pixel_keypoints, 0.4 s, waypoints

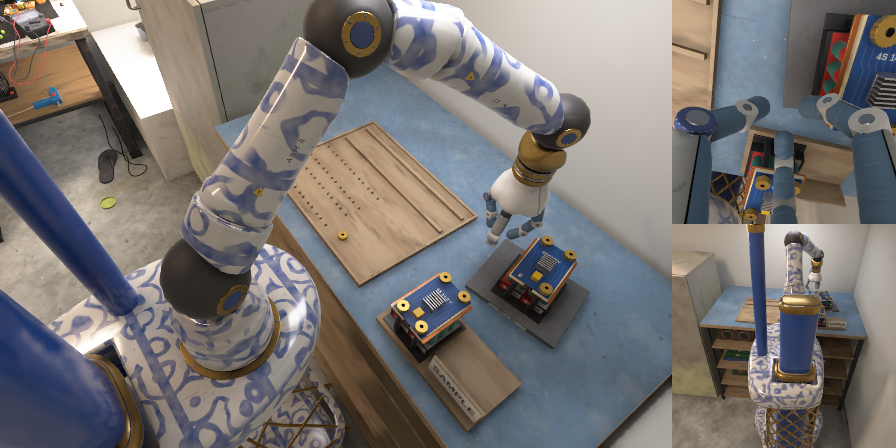R 302 13 773, -2 61 79, 35 74 -57, 28, tips 0 -22 147, 19 11 146, -20 11 146. Base. Camera 1597, 2 -61 -79

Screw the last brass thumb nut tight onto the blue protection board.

R621424521593485507618498529i500500500m500500500 B500500500
